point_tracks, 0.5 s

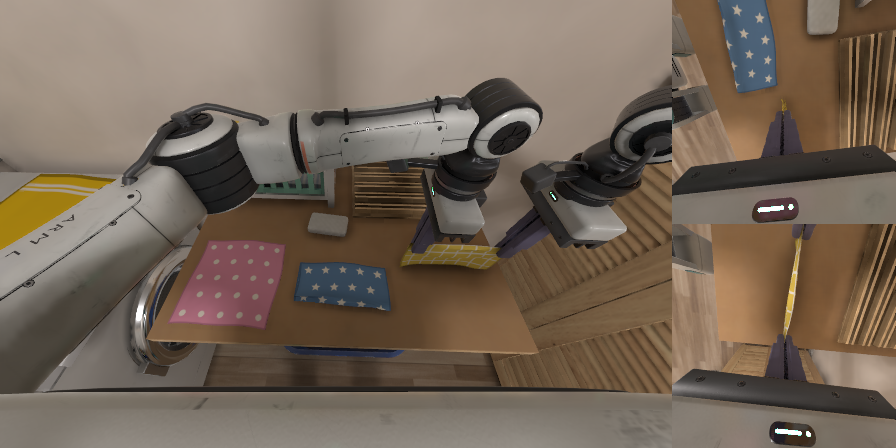R 330 50 437, 0 58 81, 6 -81 58, 3. L 163 42 443, 0 58 81, 6 -81 58, 3. Base. Head 0 52. Camera 465, 0 -62 -79
0: (552.6, 210.0, 0.340)
1: (506.3, 253.8, 0.431)
2: (501.8, 243.7, 0.444)
10: (441.0, 205.2, 0.345)
11: (416.7, 239.4, 0.450)
12: (418.5, 249.3, 0.437)
base: (0.000, 0.000, 0.000)
head: (0.000, 0.908)

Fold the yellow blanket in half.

0: (543.2, 188.7, 0.351)
1: (499.0, 233.7, 0.445)
2: (495.5, 225.3, 0.457)
10: (435.0, 183.9, 0.357)
11: (412.5, 221.2, 0.463)
12: (413.9, 229.5, 0.451)
